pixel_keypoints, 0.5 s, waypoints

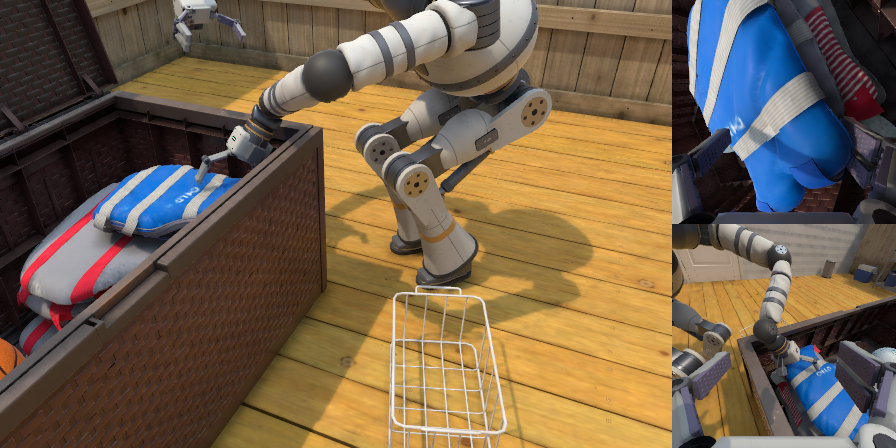R -265 -407 1253, 50 77 -39, -81 25 -53, 120. L -255 -73 1266, -53 82 21, 71 29 64, 120. Camera 1010, -1 -83 -56

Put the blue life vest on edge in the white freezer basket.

R360177500410223501349231498 L414375495393452471361415488
